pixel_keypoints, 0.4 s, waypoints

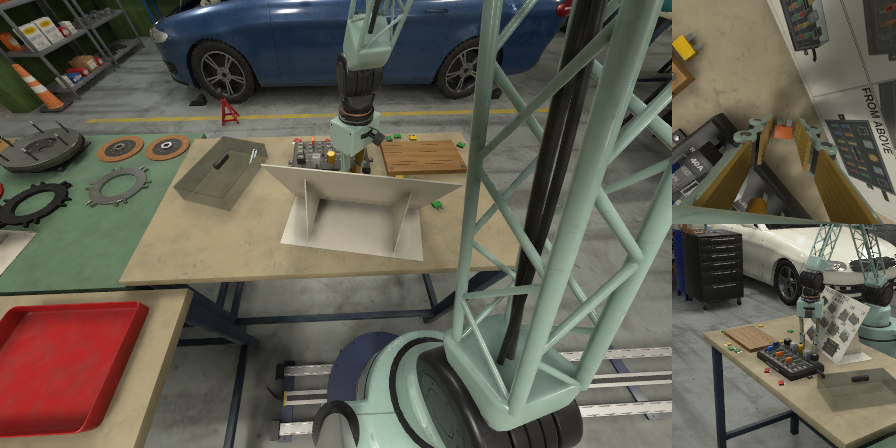R 53 -139 776, 1 58 81, -67 61 -43, 37. Camera 583, 0 -58 -82

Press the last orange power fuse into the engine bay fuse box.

R506379500515419493502434487
